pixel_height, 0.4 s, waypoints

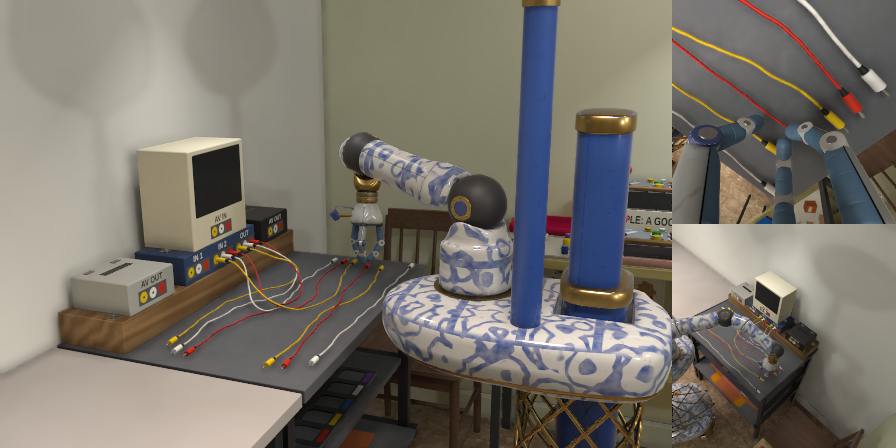R 69 571 1863, -4 99 -17, 24 17 96, 22, tips 0 -34 147, 10 5 146, -10 6 146. Base. Camera 608, 0 25 97, 100 2 0

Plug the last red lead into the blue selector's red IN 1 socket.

R364263019500500500499t500500499i500500500m500500500 B500500500
